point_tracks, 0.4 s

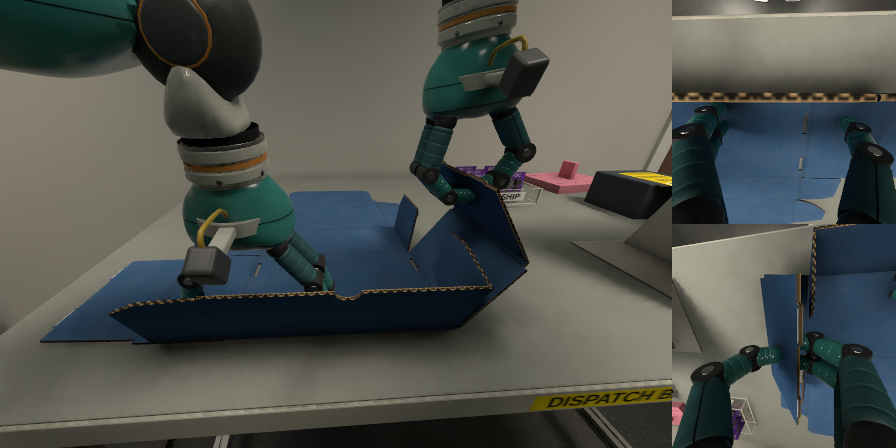R 146 -28 289, 17 89 42, -98 18 2, 0, tips 0 -10 128, 12 7 131, -12 7 131. L -79 89 277, 1 86 51, -100 1 1, 126, tips 0 72 145, 12 -70 147, -12 -70 147. Base. Head 0 25. Camera 1065, 0 -91 -42
0: (471.8, 75.8, 0.238)
1: (475.9, 196.2, 0.288)
2: (457.8, 199.5, 0.289)
3: (0.000, -0.010, 0.128)
4: (0.012, 0.007, 0.131)
5: (-0.012, 0.007, 0.131)
10: (237.5, 205.7, 0.215)
11: (192.4, 307.1, 0.277)
12: (329.3, 305.8, 0.276)
13: (0.000, 0.072, 0.145)
14: (0.012, -0.070, 0.147)
15: (-0.012, -0.070, 0.147)
base: (0.000, 0.000, 0.000)
head: (0.000, 0.436)

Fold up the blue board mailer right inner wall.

0: (414.7, 73.5, 0.236)
1: (435.0, 193.4, 0.286)
2: (416.8, 197.7, 0.287)
3: (0.000, 0.004, 0.119)
4: (0.012, -0.006, 0.122)
5: (-0.012, -0.006, 0.122)
10: (239.3, 219.4, 0.219)
11: (199.6, 315.7, 0.281)
12: (320.7, 315.9, 0.281)
13: (0.000, 0.063, 0.148)
14: (0.012, -0.060, 0.150)
15: (-0.012, -0.071, 0.146)
head: (-0.001, 0.436)
